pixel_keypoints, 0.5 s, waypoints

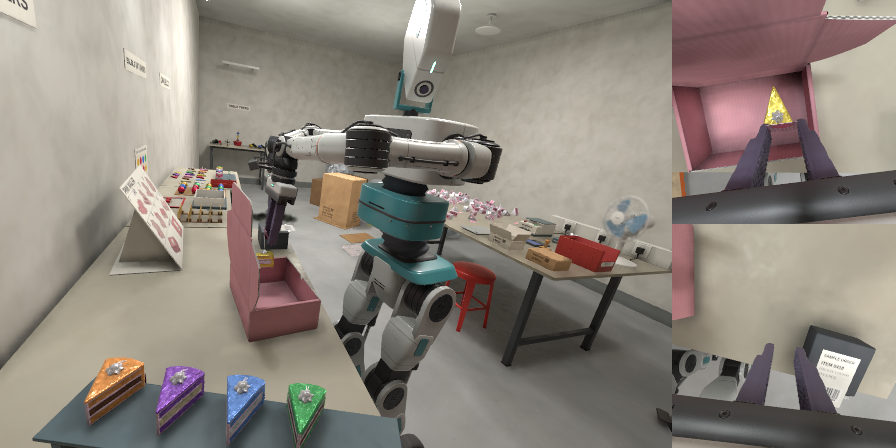R -238 -30 1140, -13 95 29, -45 -32 83, 29. L -189 40 878, -25 94 22, -45 -31 84, 37. Base. Camera 1236, 13 -95 -29

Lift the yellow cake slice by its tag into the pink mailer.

R438439500 L442459500431515496436523504
